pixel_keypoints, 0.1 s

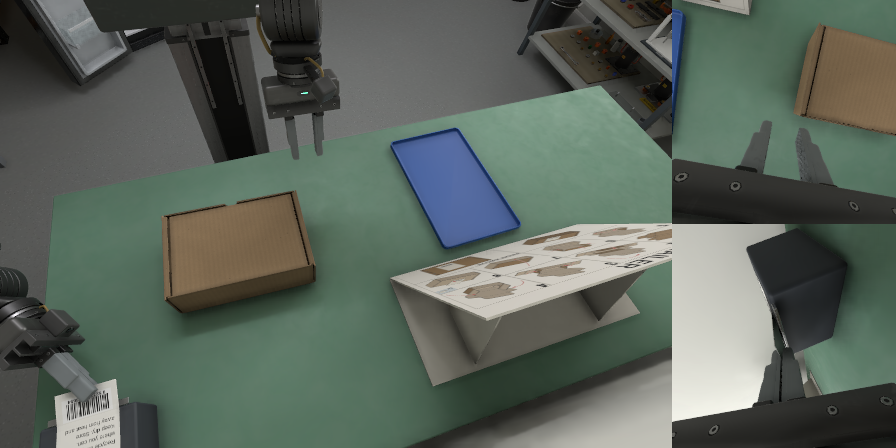R -337 224 483, 77 62 -11, -11 30 95, 0. L -50 -128 610, 4 73 68, -97 20 -16, 30. Base. Camera 629, 4 -49 -87

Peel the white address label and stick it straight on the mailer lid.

R180633470239723480246720472 L463280500 B500500500
